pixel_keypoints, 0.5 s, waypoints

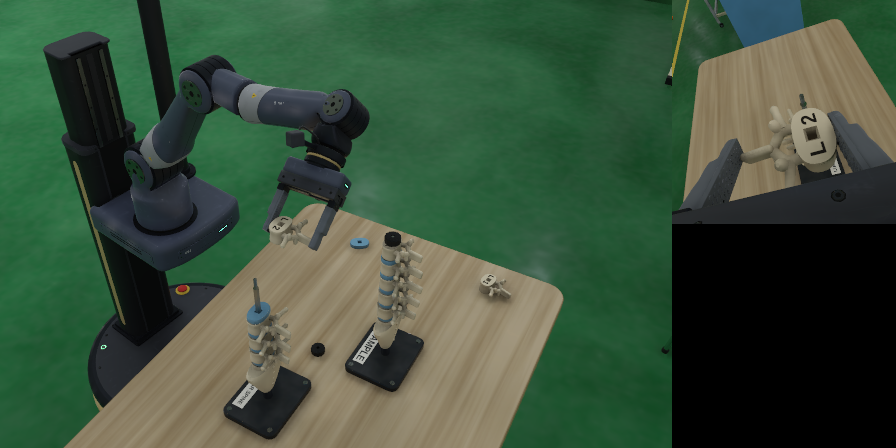R -73 16 1099, -39 91 -14, -87 -31 39, 80. Base. Camera 1089, 0 -77 -63

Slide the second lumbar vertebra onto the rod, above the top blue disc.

R484432514480540515434514513 B500500500
